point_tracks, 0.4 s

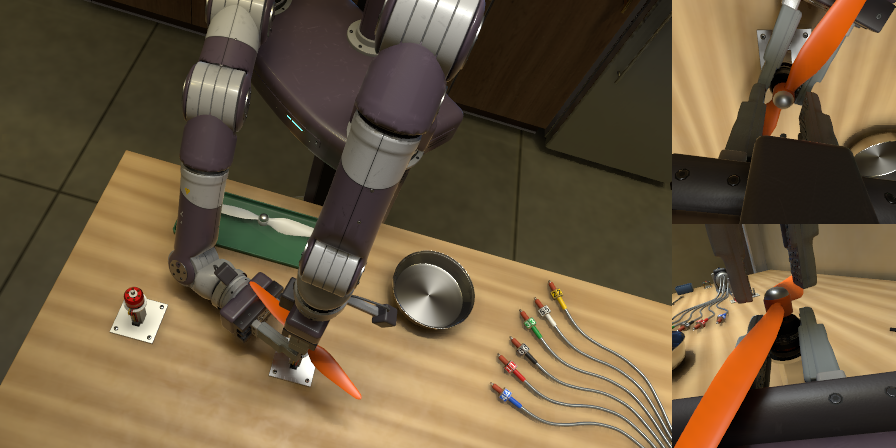R -53 180 901, 80 53 -29, -60 62 -50, 28. L -44 158 863, -18 51 84, 41 -74 54, 32. Base. Camera 1795, 18 -51 -84
0: (240.4, 297.2, 0.936)
1: (309.5, 330.8, 0.913)
2: (289.7, 353.6, 0.889)
10: (317.7, 298.3, 0.762)
11: (312.3, 317.2, 0.877)
12: (296.5, 347.2, 0.849)
base: (0.000, 0.000, 0.000)

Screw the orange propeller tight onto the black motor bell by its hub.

0: (240.4, 297.4, 0.936)
1: (307.6, 333.4, 0.910)
2: (291.9, 351.4, 0.891)
10: (317.2, 298.1, 0.762)
11: (296.9, 316.1, 0.873)
12: (312.3, 347.6, 0.853)
